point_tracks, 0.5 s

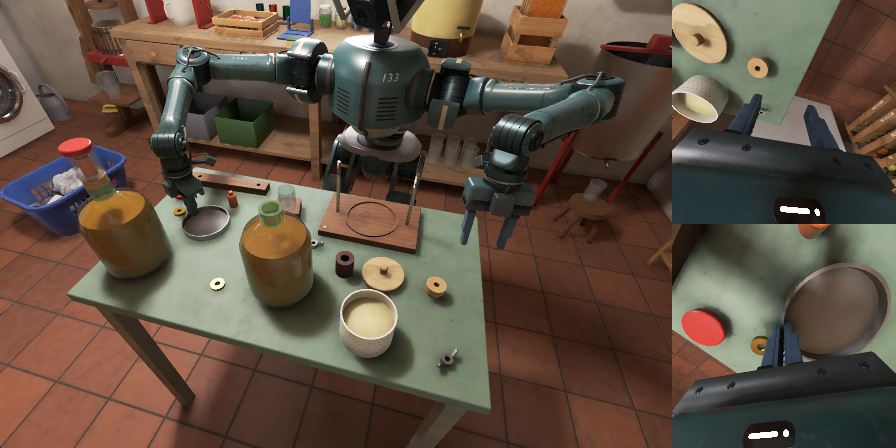R -403 -39 928, -3 72 70, 77 46 -45, 4. L 292 32 657, -6 86 50, 99 13 -11, 60. Base. Camera 1400, 2 -72 -69
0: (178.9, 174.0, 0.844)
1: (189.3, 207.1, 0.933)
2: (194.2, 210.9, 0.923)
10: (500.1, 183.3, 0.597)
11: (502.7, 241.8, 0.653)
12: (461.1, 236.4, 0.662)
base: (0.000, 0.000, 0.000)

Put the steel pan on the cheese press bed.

0: (174.7, 158.7, 0.810)
1: (186.5, 194.7, 0.899)
2: (190.7, 197.9, 0.890)
10: (500.2, 183.3, 0.597)
11: (502.7, 241.7, 0.653)
12: (461.1, 236.3, 0.662)
